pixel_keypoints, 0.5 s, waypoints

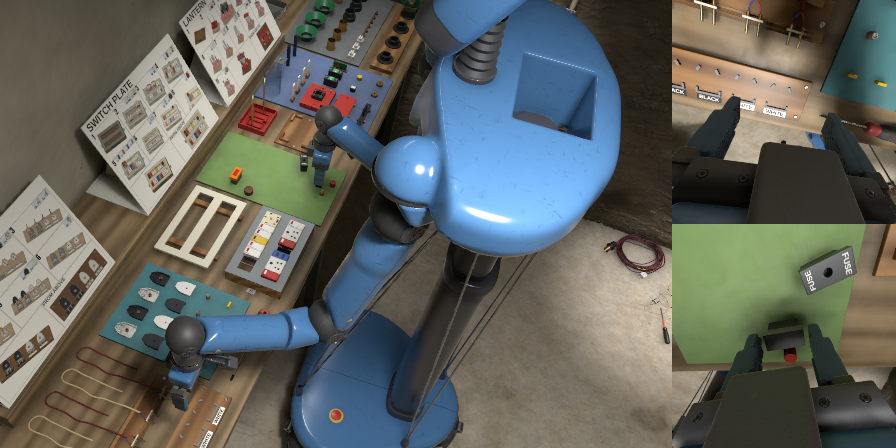R -45 -149 1958, -11 60 79, 19 -77 61, 53. L -316 349 1439, -12 60 79, 28 -74 61, 94. Base. Camera 1508, 11 -60 -79

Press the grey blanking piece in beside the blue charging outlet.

R488383501481434504485415498 B500500500
